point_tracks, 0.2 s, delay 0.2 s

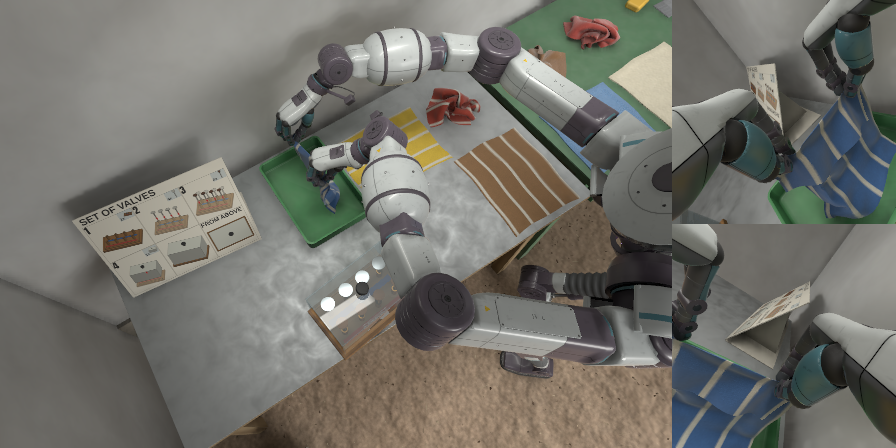R -125 -252 1307, -14 52 85, -88 33 -35, 0, tips 21 47 153, 26 66 155, 6 62 155. L -36 -129 1241, -17 43 89, 98 1 19, 0, tips 20 -49 154, 31 -64 156, 6 -62 154. Base. Camera 1268, -6 -42 -91
0: (295.3, 107.8, 1.205)
1: (295.8, 136.8, 1.310)
2: (289.7, 138.6, 1.303)
3: (0.021, 0.047, 0.153)
4: (0.026, 0.066, 0.155)
5: (0.006, 0.062, 0.155)
10: (329.0, 152.5, 1.134)
11: (325.6, 176.9, 1.243)
12: (318.6, 176.7, 1.239)
13: (0.020, -0.049, 0.154)
14: (0.031, -0.064, 0.156)
15: (0.006, -0.062, 0.154)
base: (0.000, 0.000, 0.000)

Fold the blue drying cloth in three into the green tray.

0: (292.7, 109.7, 1.204)
1: (293.4, 138.5, 1.309)
2: (287.2, 140.3, 1.302)
3: (0.025, 0.078, 0.140)
4: (0.029, 0.045, 0.145)
5: (0.007, 0.051, 0.149)
10: (326.3, 154.5, 1.134)
11: (323.2, 178.7, 1.242)
12: (316.2, 178.5, 1.238)
13: (0.025, -0.080, 0.140)
14: (0.028, -0.041, 0.145)
15: (0.007, -0.053, 0.149)
